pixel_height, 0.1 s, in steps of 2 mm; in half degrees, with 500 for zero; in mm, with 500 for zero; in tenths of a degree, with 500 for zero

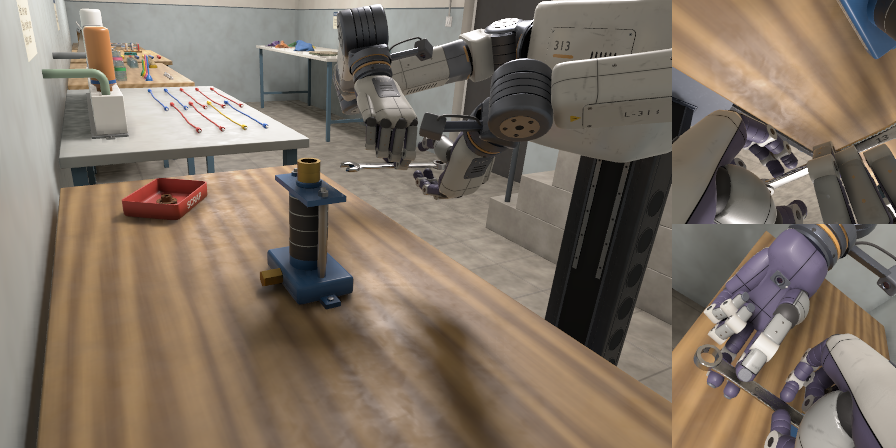R 93 209 733, 1 100 0, 35 0 -94, 2, tips 18 33 107, 18 57 108, 7 44 64, -10 42 58, -22 41 53. L 144 199 750, -34 7 94, -11 -99 4, 29, tips 15 -25 124, 24 -69 126, 6 -68 125, -10 -40 66, -21 -39 60. Base. Camera 1136, 1 38 92, 100 -3 0

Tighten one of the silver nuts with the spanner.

R392168464500500500498t500504498i501496498m500500500r500500500l501500500 L432164469500500501501t500500500i500500500m500499500r500500500l500500500 B500500500
